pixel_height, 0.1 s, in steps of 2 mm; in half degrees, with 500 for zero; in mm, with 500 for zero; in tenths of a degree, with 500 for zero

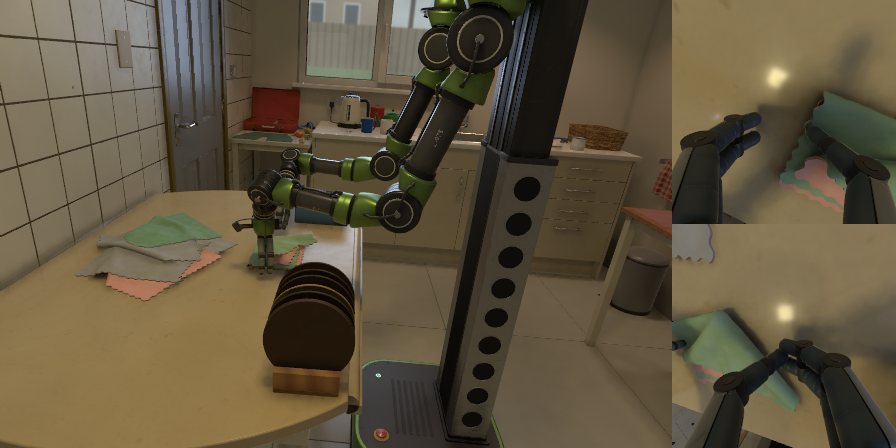R -156 526 1312, -5 94 -35, 13 35 93, 0, tips 0 -4 145, 12 4 146, -12 4 147. L -167 541 1038, 4 98 -18, -25 19 95, 50, tips 0 34 145, 12 -33 147, -12 -33 147. Base. Camera 1342, 2 36 93, 100 -6 0

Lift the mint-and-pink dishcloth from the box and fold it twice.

R280225405498501501501t500500499i500499500m500499500 L263266401500500500499t500499500i500500500m500499501
